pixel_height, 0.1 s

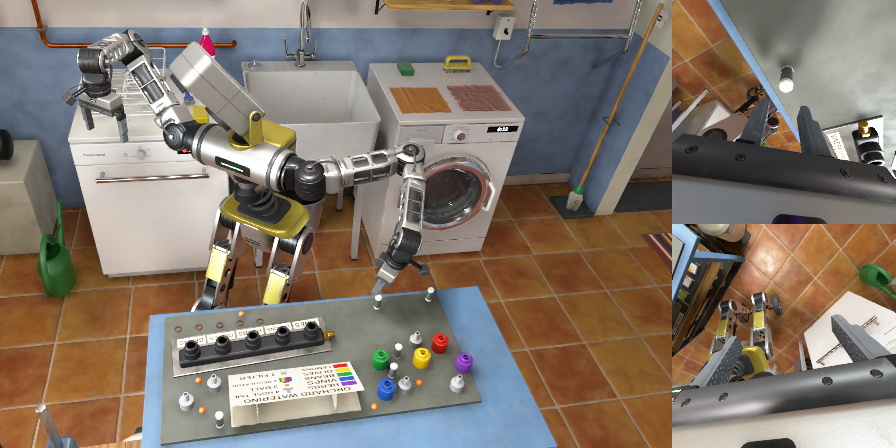R -566 898 1382, 0 100 0, -90 0 44, 110. L 222 1211 1150, -24 96 12, -43 0 -90, 35. Base. Camera 1316, 5 65 76, 100 -8 0

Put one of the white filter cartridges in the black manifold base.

R106130418 L378287098492504484500 B500500500
